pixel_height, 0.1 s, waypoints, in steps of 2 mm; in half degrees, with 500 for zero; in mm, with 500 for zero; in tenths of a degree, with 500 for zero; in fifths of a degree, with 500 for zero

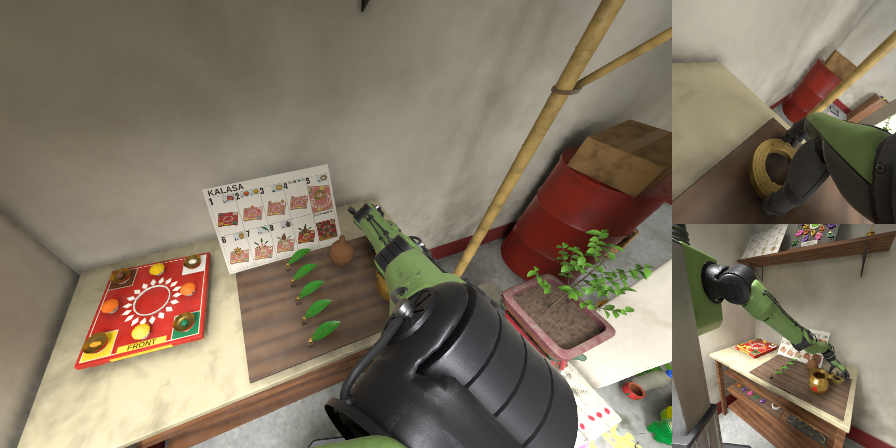R 174 742 648, 0 100 0, 84 0 54, 84, tips 15 -1 124, 24 98 125, 6 98 125, -10 40 66. Base. Head -50 45. Camera 1531, 0 71 71, 100 0 0

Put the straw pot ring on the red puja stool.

R381241395500501499484t500514501i499492501m500493500r500500497 B500500500 E501500
